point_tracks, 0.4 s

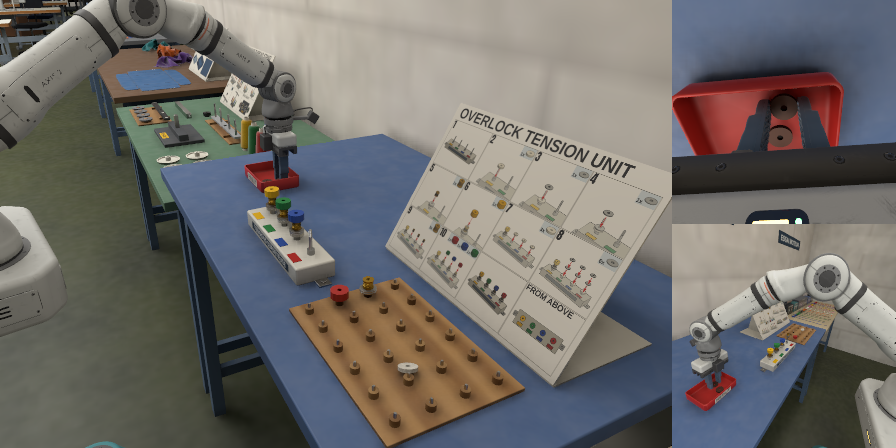R -137 -118 1332, 0 90 44, 44 39 -81, 26. Camera 497, -1 -90 -44
0: (278.1, 128.9, 1.279)
1: (277.0, 172.9, 1.350)
2: (283.6, 178.8, 1.313)

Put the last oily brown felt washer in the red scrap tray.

0: (278.3, 128.9, 1.280)
1: (276.4, 172.2, 1.355)
2: (284.7, 179.6, 1.309)
